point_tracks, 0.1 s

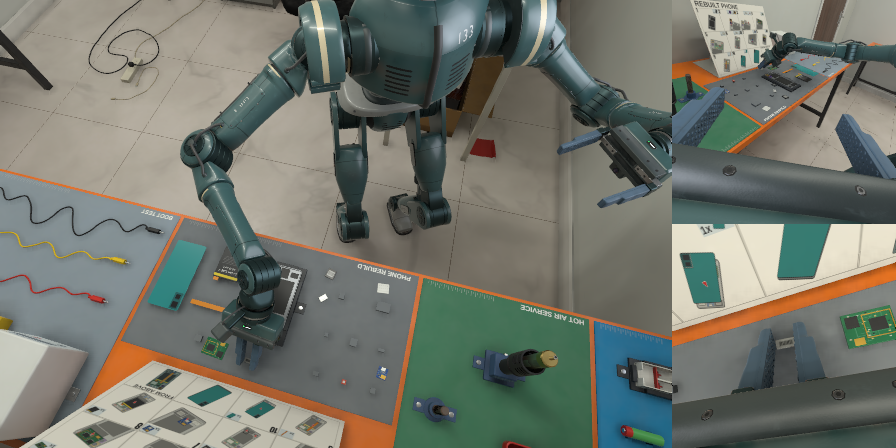R -180 277 725, -21 89 41, -94 -30 17, 19. L 441 -89 629, -94 33 0, -30 -84 45, 110. Base. Camera 797, -2 -44 -90
0: (253.0, 313.0, 0.675)
1: (255.1, 362.8, 0.721)
2: (237.7, 355.7, 0.728)
10: (648.9, 150.0, 0.629)
11: (563.2, 145.3, 0.659)
12: (608.7, 202.6, 0.600)
base: (0.000, 0.000, 0.000)

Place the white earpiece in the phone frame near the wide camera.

0: (254.8, 304.2, 0.669)
1: (256.7, 354.8, 0.716)
2: (240.4, 348.6, 0.722)
